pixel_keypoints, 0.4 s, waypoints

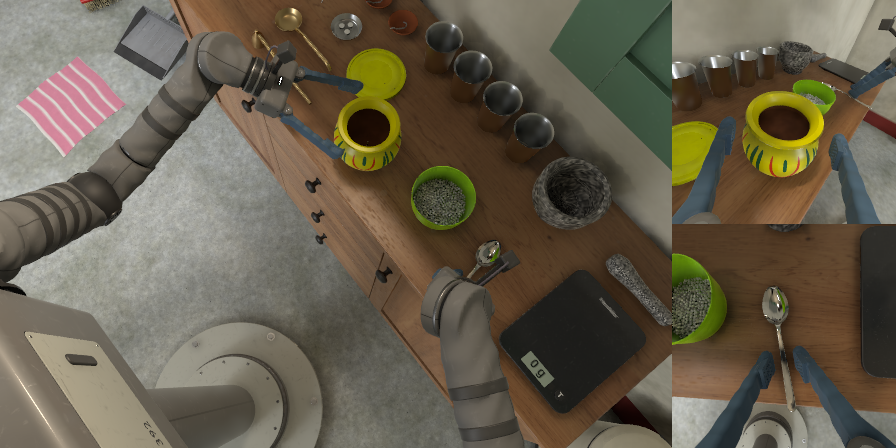R 231 111 940, 28 -3 96, 75 63 -20, 26. L 18 -193 962, 88 35 33, -27 92 -27, 124. Camera 1772, -1 -28 -96

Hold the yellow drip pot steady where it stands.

R622607527615579524636603524 L474315506522406506540305506
